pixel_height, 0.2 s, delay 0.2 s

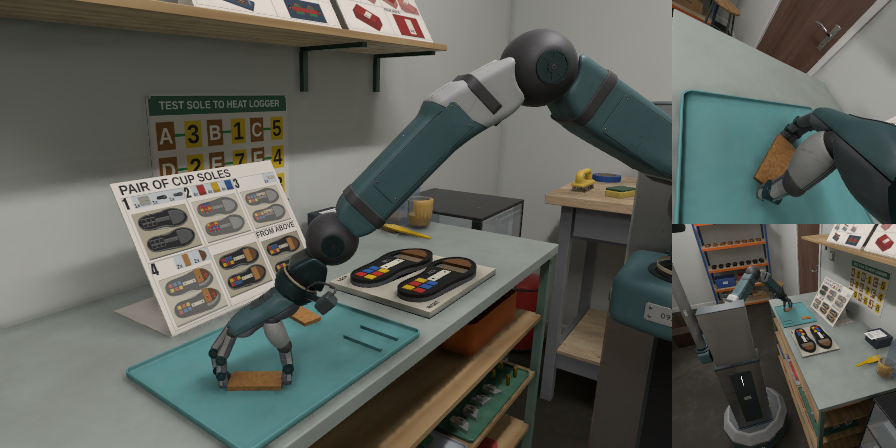R -120 404 657, 0 100 -2, -100 -1 -2, 76, tips 15 2 125, 24 93 126, 7 93 125. Base. Camera 422, 0 25 97, 100 0 0

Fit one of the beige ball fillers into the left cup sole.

R255370027500500499485t500507500i500496500m500494500 B500500500
